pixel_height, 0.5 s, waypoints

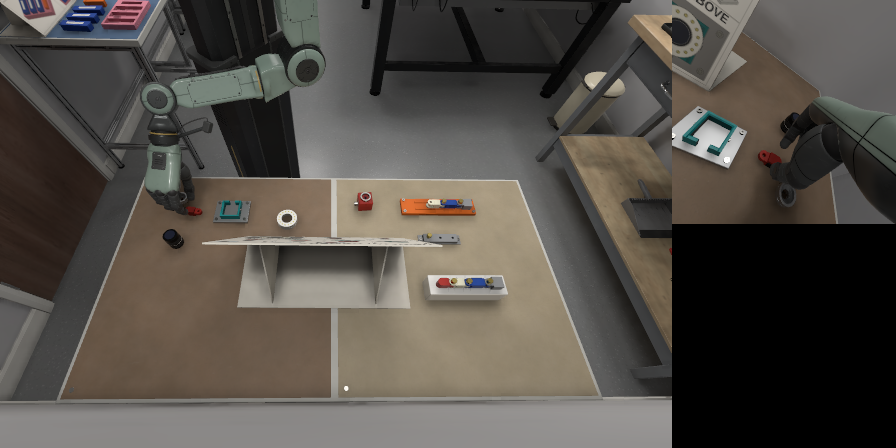R -390 691 464, -1 100 -5, -12 -5 -99, 15, tips 19 32 149, 20 80 150, 8 53 89, -14 49 80. Base. Camera 741, 2 86 50, 100 -2 0

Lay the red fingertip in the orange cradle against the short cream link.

R190207023500500500499t500500500i500500500m500500499r500500499 B500500500
